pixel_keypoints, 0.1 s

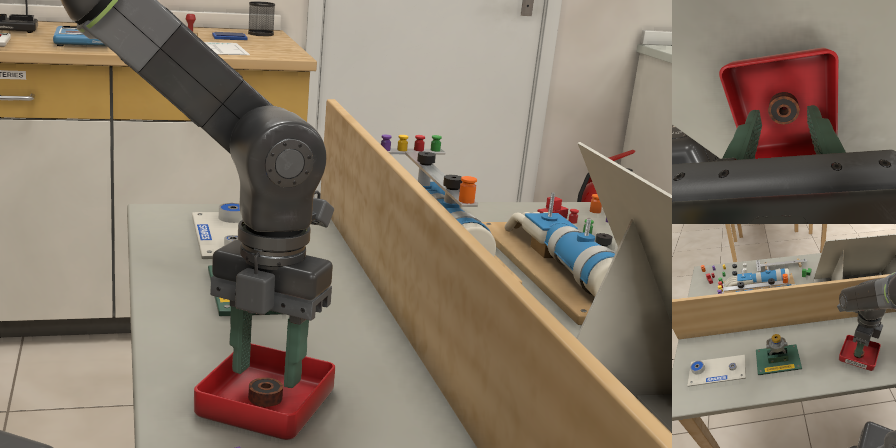R -70 144 948, -7 94 33, 91 19 -36, 48. Camera 493, 7 -94 -33

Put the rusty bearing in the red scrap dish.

R438483484385634493480672477
